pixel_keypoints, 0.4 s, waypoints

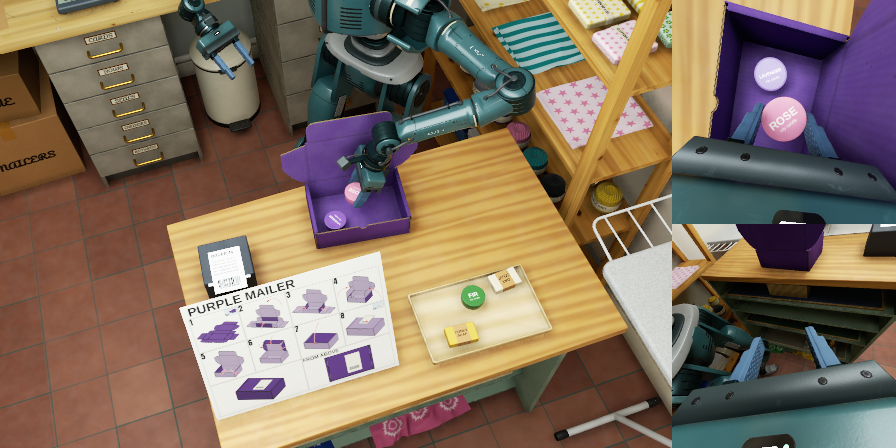R -259 -423 1975, 63 77 7, -70 61 -37, 58. L 49 -77 1804, -31 56 77, -17 -83 53, 55. Base. Camera 2442, -3 -54 -84

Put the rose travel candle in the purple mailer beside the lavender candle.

R376214500415255500393278500 L535429530516452530523493527 B500500500
